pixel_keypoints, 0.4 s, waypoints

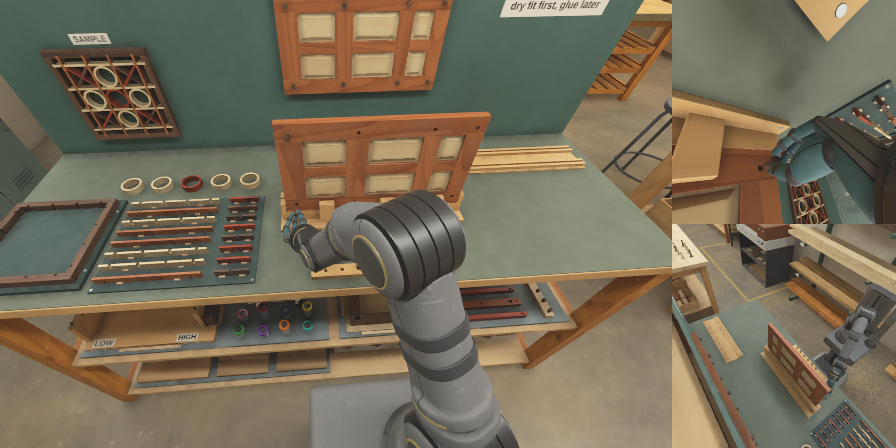R -102 -21 784, -6 -74 67, -65 54 53, 5, tips 13 30 104, 20 49 105, 5 46 105. Base. Head -5 48. Camera 1493, 0 -67 -74

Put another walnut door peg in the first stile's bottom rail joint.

R459539509461479509458486504t500507498i499495498m500498499 B500501500 E499500
